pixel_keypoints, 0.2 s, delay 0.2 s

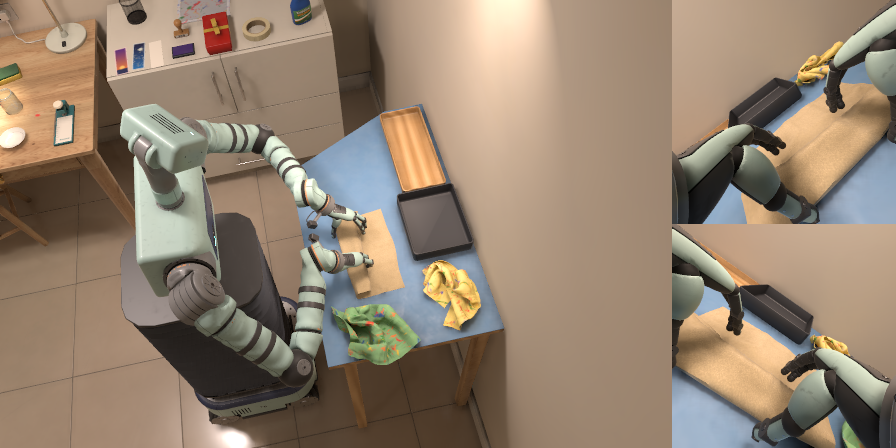R 52 119 1784, 7 31 95, 98 -17 -2, 66, tips 13 0 104, 18 79 105, 3 79 105. L 38 27 1842, 14 69 71, -98 17 2, 76, tips 13 5 104, 18 -83 105, 3 -84 105. Base. Camera 1616, -9 -52 -85

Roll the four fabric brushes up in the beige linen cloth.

R515549510504567510530561510t500500500i500500500m500501500 L506475510495521510528513509t500500500i500500500m500500500 B500500500
